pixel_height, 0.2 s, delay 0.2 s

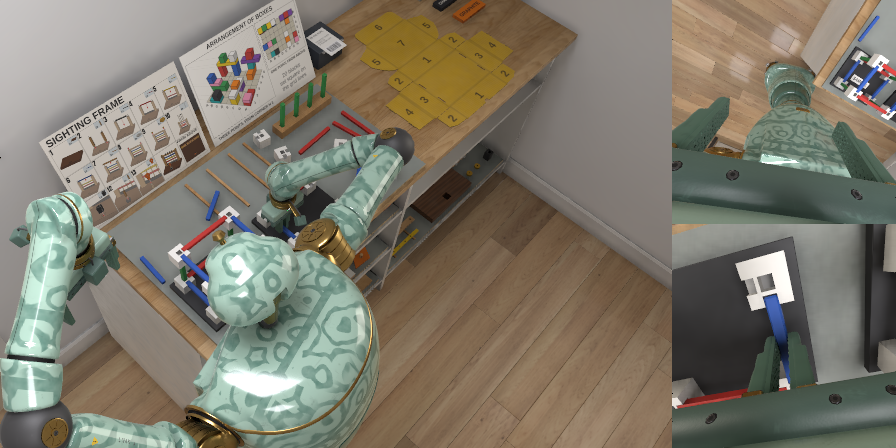R -15 1546 1016, 0 100 0, -68 0 -73, 11. L -327 1056 546, 0 100 0, 45 0 89, 110. Base. Camera 1612, 7 83 55, 100 -9 0

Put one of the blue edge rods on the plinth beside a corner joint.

R281225065500500500517 L090289556 B500500500
